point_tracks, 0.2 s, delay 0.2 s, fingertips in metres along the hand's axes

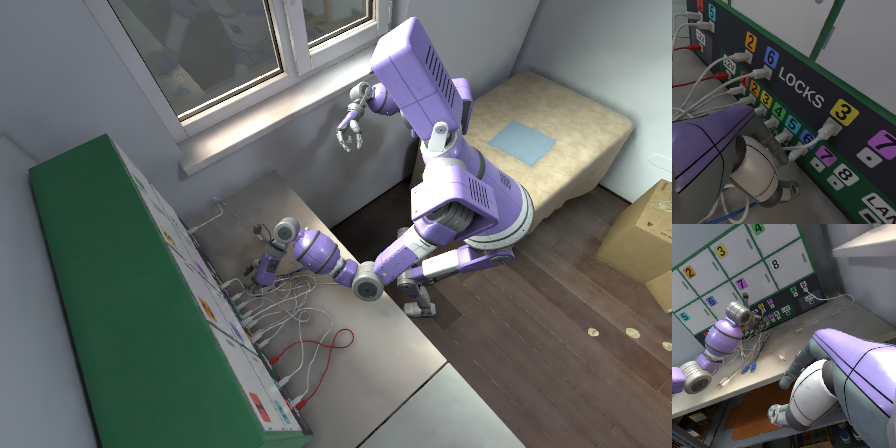R 65 -280 1182, 34 94 -5, -94 33 -12, 13, tips 15 27 124, 15 66 125, 6 44 74, -10 41 66. L -284 177 1023, -72 34 61, -10 -91 40, 12, tips 15 -27 124, 15 -66 126, 7 -43 74, -10 -40 66. Base. Camera 1006, -7 -54 -84
0: (341.7, 116.9, 1.187)
1: (356.9, 145.6, 1.184)
2: (348.6, 148.3, 1.180)
3 thumb: (0.015, 0.027, 0.124)
4 index: (0.015, 0.066, 0.125)
5 middle: (0.006, 0.044, 0.074)
6 ring: (-0.010, 0.041, 0.066)
10: (268.1, 268.9, 0.950)
11: (245.9, 273.5, 1.029)
12: (245.8, 283.5, 1.016)
13 thumb: (0.015, -0.027, 0.124)
14 index: (0.015, -0.066, 0.126)
15 middle: (0.007, -0.043, 0.074)
16 ring: (-0.010, -0.040, 0.066)
base: (0.000, 0.000, 0.000)

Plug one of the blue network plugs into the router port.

0: (323.8, 123.7, 1.142)
1: (345.4, 150.4, 1.155)
2: (338.3, 154.6, 1.146)
4 index: (0.015, 0.067, 0.125)
5 middle: (0.006, 0.043, 0.074)
10: (268.4, 271.7, 0.936)
11: (250.1, 268.7, 1.029)
12: (247.1, 278.6, 1.016)
13 thumb: (0.015, -0.027, 0.125)
15 middle: (0.007, -0.044, 0.074)
